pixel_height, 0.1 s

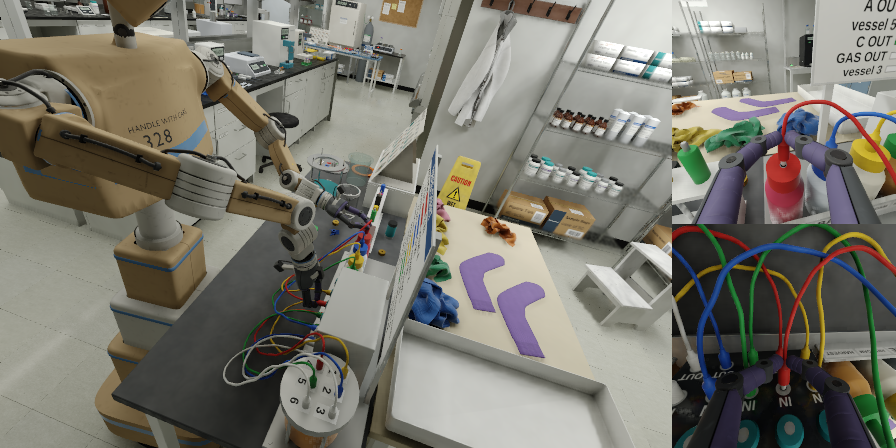R 49 661 577, 28 96 6, 27 -14 95, 2, tips 0 -9 146, 0 10 147. L 194 579 849, 89 17 -43, -44 0 -90, 1, tips 0 9 146, 0 -9 147. Base. Camera 752, 9 57 82, 99 -16 0

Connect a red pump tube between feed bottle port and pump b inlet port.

R316301089500500500498t500505498i500492497 L366225170500500500499t500494498i500509497
